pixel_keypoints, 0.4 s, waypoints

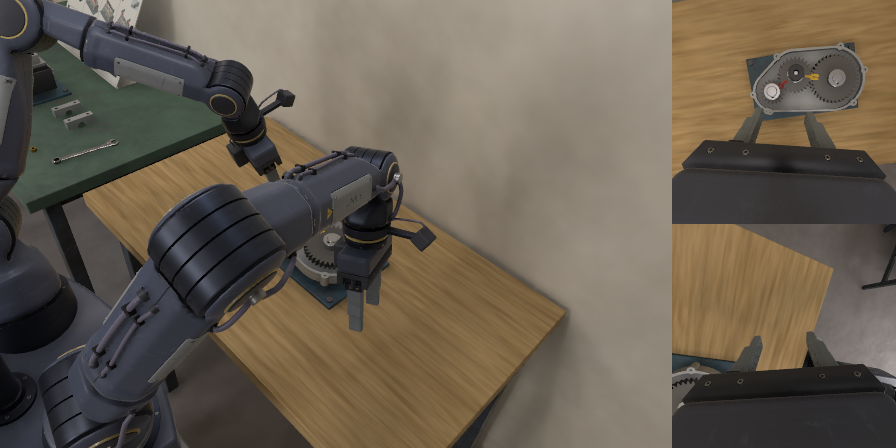R 44 132 812, 1 90 44, -39 40 -83, 64. L -128 -88 1013, 19 57 80, 52 63 -57, 60. Base. Camera 814, 6 -73 -68

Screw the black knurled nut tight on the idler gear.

done
